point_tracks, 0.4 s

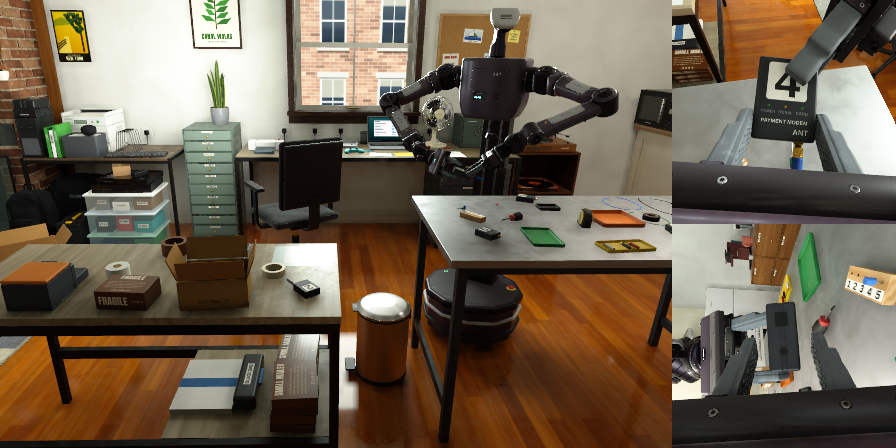R 516 -228 1981, 64 47 -61, -30 88 37, 48. L 562 -218 1960, -78 51 36, 22 -31 92, 54. Base. Camera 710, 1 -94 -34
0: (434.4, 158.6, 2.053)
1: (459.3, 162.2, 1.968)
2: (453.0, 176.8, 1.993)
10: (494.1, 155.2, 1.918)
11: (468.0, 169.4, 1.995)
12: (468.8, 173.1, 1.926)
base: (0.000, 0.000, 0.000)

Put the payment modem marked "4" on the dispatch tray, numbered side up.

0: (428.6, 155.7, 2.074)
1: (453.0, 159.1, 1.989)
2: (446.8, 173.6, 2.014)
10: (494.2, 155.2, 1.917)
11: (468.1, 169.8, 1.990)
12: (468.9, 173.0, 1.930)
